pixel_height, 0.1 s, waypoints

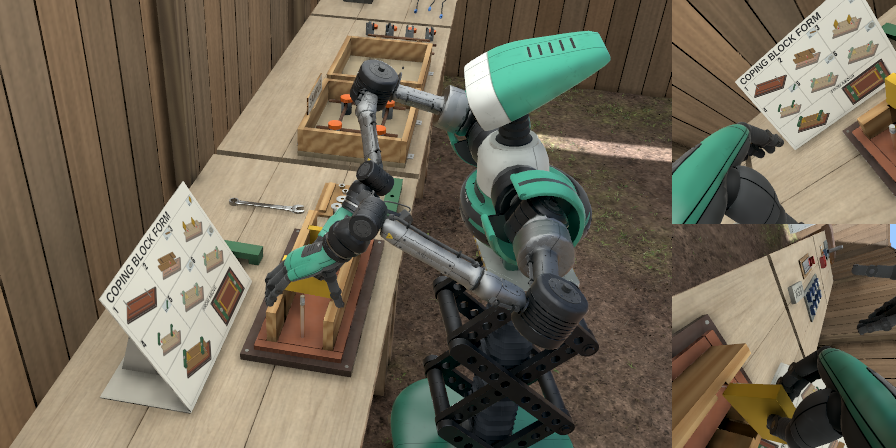R -8 964 1245, -54 84 9, -15 1 -99, 13, tips 16 30 125, 23 59 125, 7 58 126, -10 43 56, -22 42 51. L -30 867 1039, 0 100 0, 98 0 -20, 96, tips 15 12 123, 21 -106 124, 4 -106 125, -13 -107 122, -28 -104 102. Base. Camera 1148, 1 56 83, 100 -3 0

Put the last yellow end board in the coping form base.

R320272176500499501488t500518494i498492497m499489495r500500500l500500500 L306296281500499500500 B500500500
